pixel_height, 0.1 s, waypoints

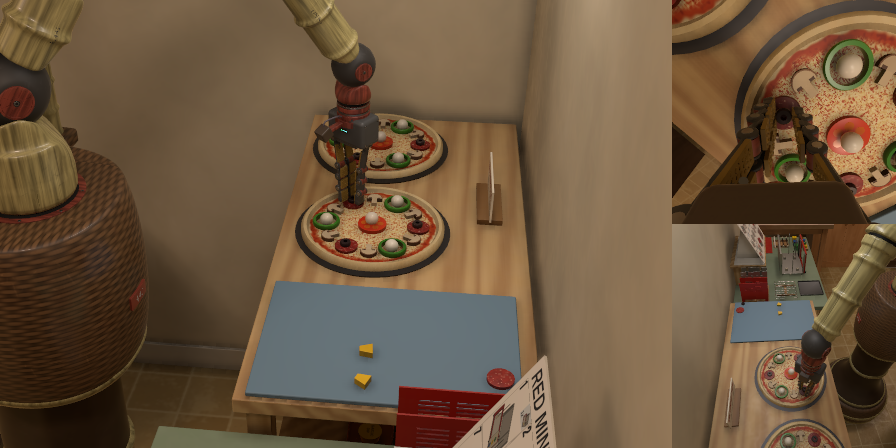R 31 1001 1606, 1 100 0, 73 -1 -68, 19. Base. Camera 1042, 0 56 83, 100 0 0

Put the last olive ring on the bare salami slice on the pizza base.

R352191041500500500507 B500500499
